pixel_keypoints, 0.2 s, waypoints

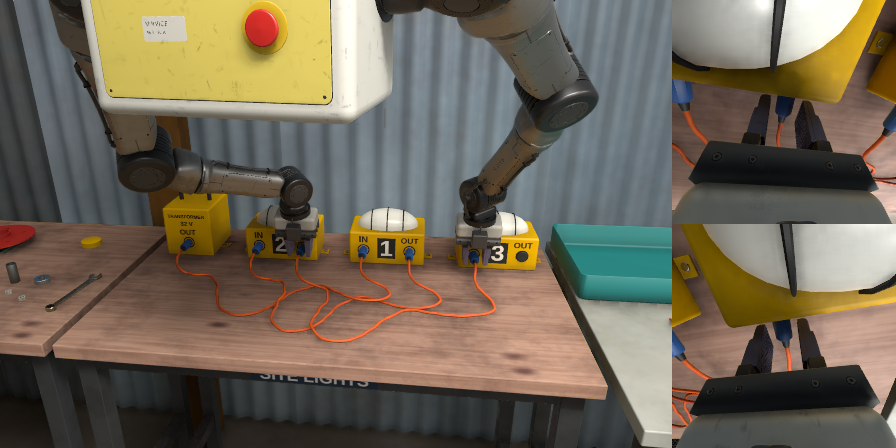R 318 73 1252, 6 81 58, 99 4 -15, 33. L -86 57 1310, 6 81 58, 99 3 -14, 33. Base. Camera 589, -2 -93 -37

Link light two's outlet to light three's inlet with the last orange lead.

R644468479624532482654534480 L456459480475523481449522482 B500500500
